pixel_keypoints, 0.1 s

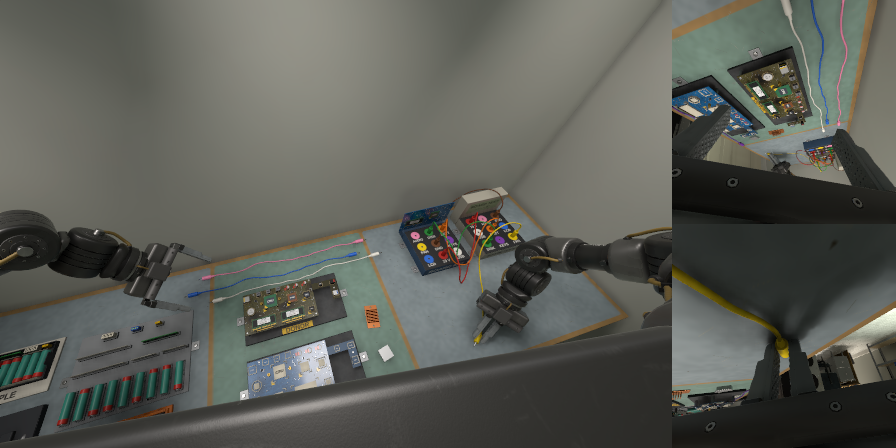R 409 317 700, -43 86 28, 77 51 -39, 12. L -341 141 598, 57 43 70, 21 -90 38, 110. Base. Head -9 53. Camera 766, 0 -60 -80

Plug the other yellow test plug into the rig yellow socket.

R676606454644652455652660462 L304563500 B500500500
